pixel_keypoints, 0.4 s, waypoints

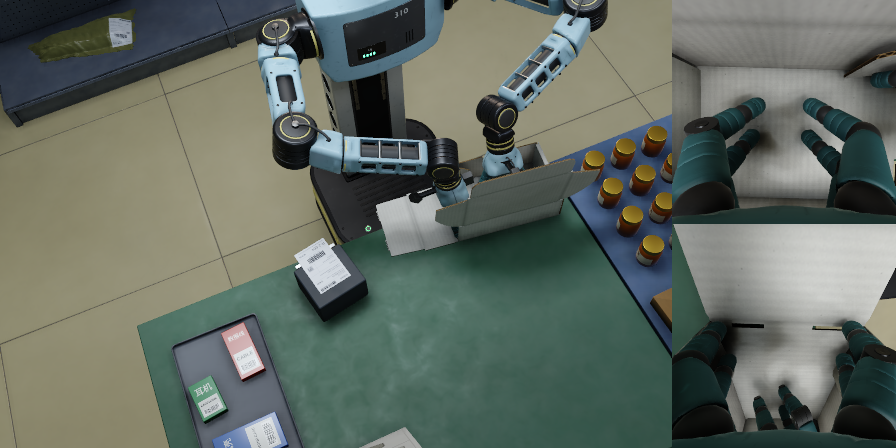R 274 -36 1800, 25 44 86, -28 -82 50, 108, tips 19 -62 131, 19 62 131, -19 64 132, -19 -59 132. L 389 -59 1793, 22 80 56, -96 28 -2, 34, tips 18 25 131, 19 -25 131, -19 -34 132, -19 26 131. Base. Camera 2368, -12 -49 -86

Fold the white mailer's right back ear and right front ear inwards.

R594445499614514499596449498t500500500i500500500m500500500r500494498 L663399506656470505680459506t500501500i500499500m500510500r500514502 B500500500
